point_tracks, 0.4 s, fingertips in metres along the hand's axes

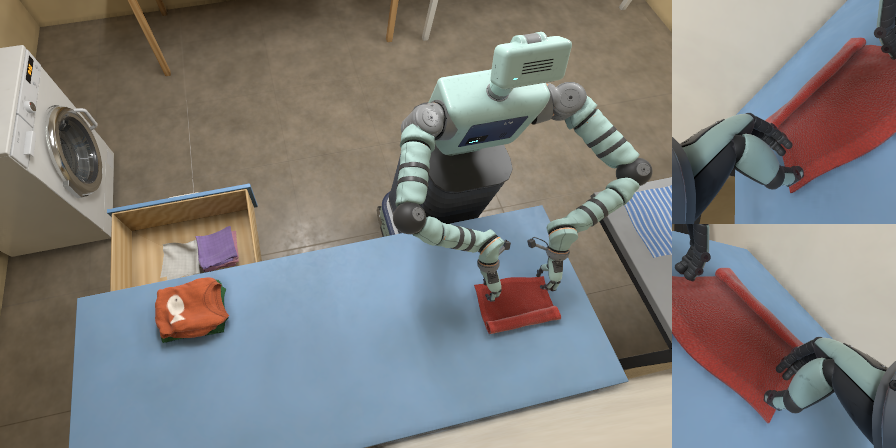R 508 217 1348, 6 41 91, 22 88 -42, 27, tips 13 19 104, 18 59 105, 3 59 105. L 694 190 1361, -7 44 89, -22 -88 42, 27, tips 13 -20 104, 18 -59 106, 4 -59 105. Base. Camera 2147, 0 -43 -90
0: (498.1, 277.5, 1.239)
1: (484.5, 281.4, 1.357)
2: (489.8, 294.7, 1.338)
3 thumb: (0.013, 0.019, 0.104)
4 index: (0.018, 0.059, 0.105)
5 middle: (0.003, 0.059, 0.105)
10: (561.0, 267.3, 1.253)
11: (537.6, 273.0, 1.370)
12: (543.5, 286.0, 1.351)
13 thumb: (0.013, -0.020, 0.104)
14 index: (0.018, -0.059, 0.106)
15 middle: (0.004, -0.059, 0.105)
base: (0.000, 0.000, 0.000)

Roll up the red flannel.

0: (495.9, 278.4, 1.260)
1: (482.7, 282.6, 1.378)
2: (488.0, 295.7, 1.358)
3 thumb: (0.013, 0.020, 0.104)
5 middle: (0.003, 0.058, 0.105)
10: (558.1, 269.3, 1.273)
11: (535.4, 275.2, 1.390)
12: (541.2, 288.0, 1.370)
